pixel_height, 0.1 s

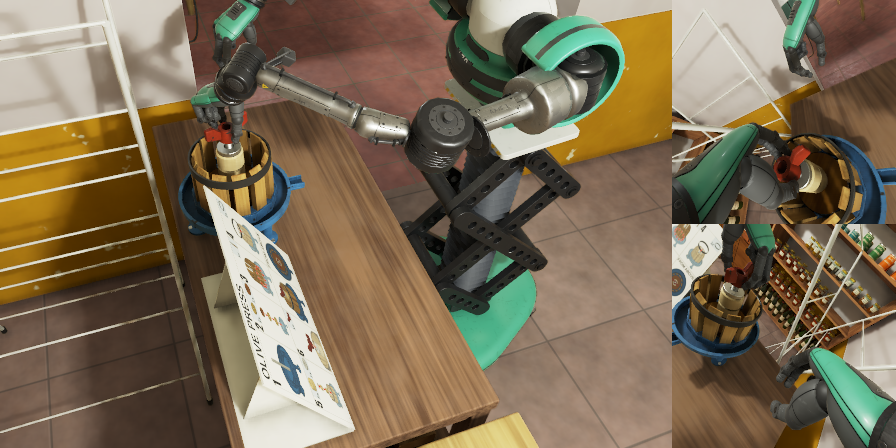R -196 785 1183, 0 100 -1, -77 0 -64, 26, tips 15 26 124, 24 67 125, 6 67 125, -10 40 66, -21 39 60. L -192 769 936, 0 100 -2, 66 -2 -75, 33, tips 15 -21 124, 24 -69 125, 6 -70 125, -10 -42 56, -22 -42 51. Base. Camera 1018, 2 74 67, 100 -2 0

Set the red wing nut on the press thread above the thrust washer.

R238064233500500500499t500500500i500500500m500500499r500500499l500500500 L226129252500500500508t500505500i500493500m500494500r500501502l501501501 B500500500
